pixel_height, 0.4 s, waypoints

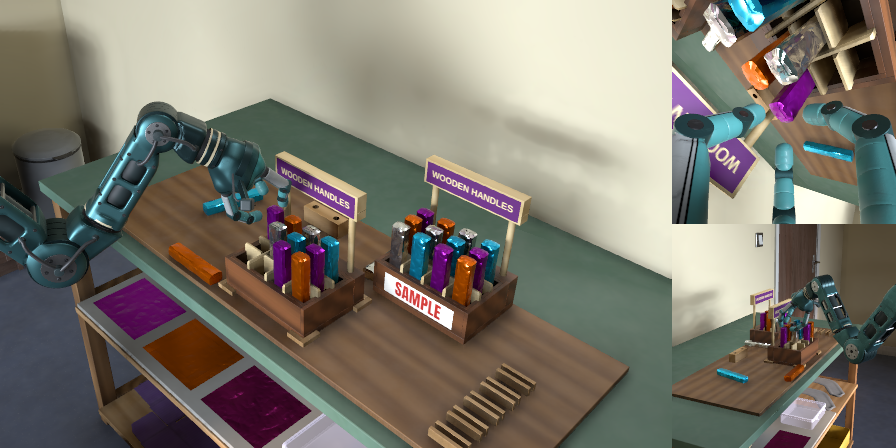R -107 657 1078, 38 83 41, -91 26 32, 41, tips 0 -29 153, 25 14 152, -25 14 152. Base. Camera 834, 1 55 84, 100 -2 0

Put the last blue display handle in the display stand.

R264196184500500500499t500499500i499500500m500500500 B500500500
